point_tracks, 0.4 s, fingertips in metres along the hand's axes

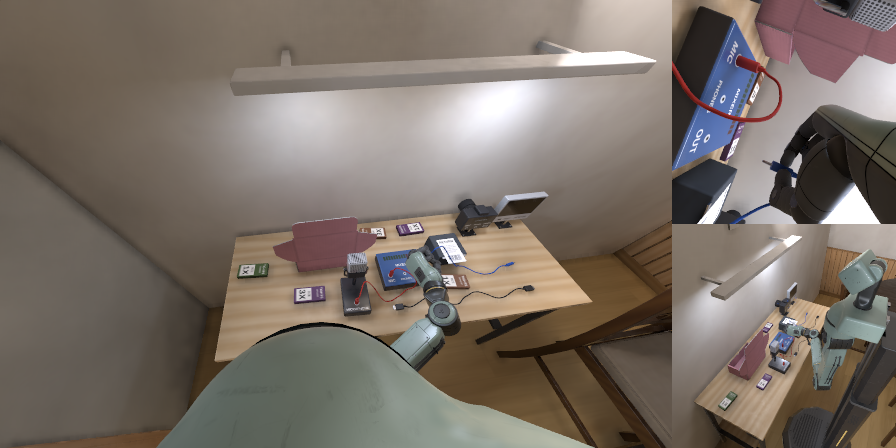R 334 111 807, 63 -36 69, -74 -55 38, 0, tips 23 42 129, 25 66 131, 8 54 76, -14 52 68. Base. Camera 852, 0 -64 -77
0: (415.0, 270.8, 0.725)
1: (430.2, 255.6, 0.804)
2: (425.2, 252.2, 0.811)
3 thumb: (0.023, 0.042, 0.129)
4 index: (0.025, 0.066, 0.131)
5 middle: (0.008, 0.054, 0.076)
6 ring: (-0.014, 0.052, 0.068)
base: (0.000, 0.000, 0.000)

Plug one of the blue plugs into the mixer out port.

0: (409.8, 279.0, 0.765)
1: (425.6, 262.7, 0.840)
2: (420.8, 259.4, 0.848)
3 thumb: (0.023, 0.047, 0.126)
4 index: (0.026, 0.062, 0.129)
